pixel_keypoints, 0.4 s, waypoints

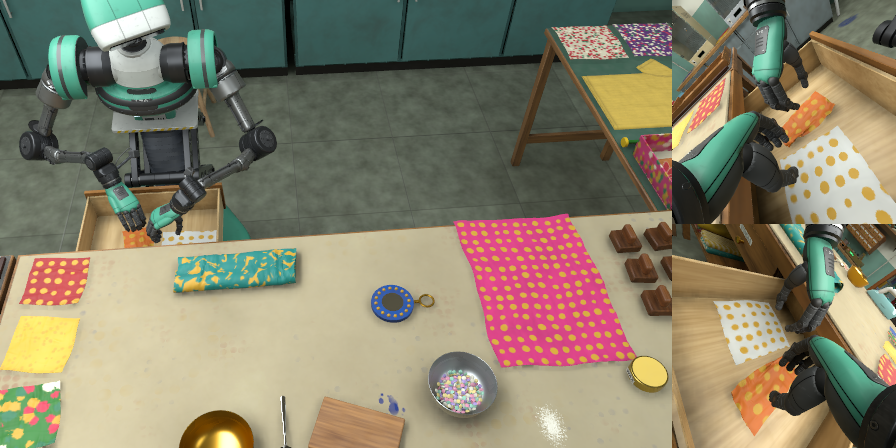R -631 -14 1959, -1 66 75, 67 56 -49, 41, tips 15 19 124, 21 75 125, 4 75 125, -13 76 122, -27 77 109. L -517 25 1913, -2 66 75, 99 -6 8, 40, tips 15 -19 124, 21 -74 125, 4 -75 125, -13 -75 121, -27 -77 110. Base. Camera 2270, 1 -66 -75

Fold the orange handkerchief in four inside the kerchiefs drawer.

R286462490295490494296514486t500500500i500500500m500500500r500500500l500500500 L340462498356501498337502498t500500500i500500500m500500500r500500500l500500500 B500500500
